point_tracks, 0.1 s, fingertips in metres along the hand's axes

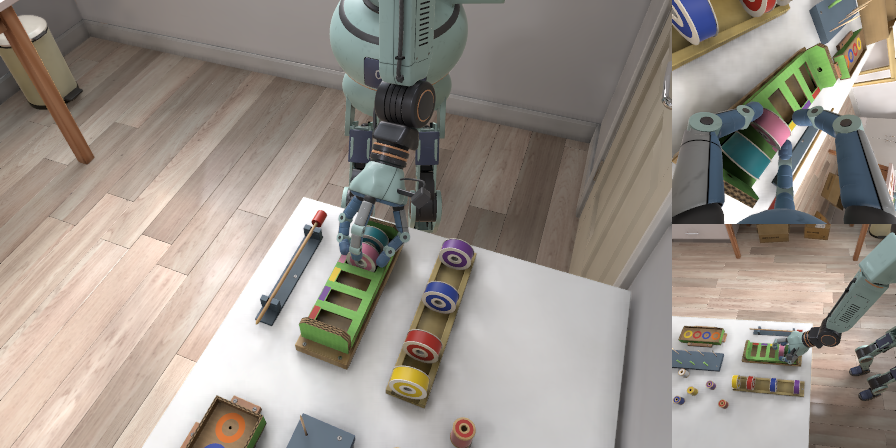R 41 48 862, -27 96 11, -95 -25 -19, 45, tips 0 -36 146, 17 10 142, -30 19 146. Camera 757, -6 -65 -76
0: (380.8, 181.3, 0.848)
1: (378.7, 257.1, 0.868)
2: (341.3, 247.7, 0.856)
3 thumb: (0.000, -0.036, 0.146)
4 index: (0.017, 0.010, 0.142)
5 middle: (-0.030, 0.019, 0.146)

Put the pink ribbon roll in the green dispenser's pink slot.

0: (380.3, 182.9, 0.844)
1: (380.9, 258.9, 0.869)
2: (339.5, 249.3, 0.855)
3 thumb: (0.000, -0.040, 0.146)
4 index: (0.021, 0.012, 0.142)
5 middle: (-0.033, 0.021, 0.146)
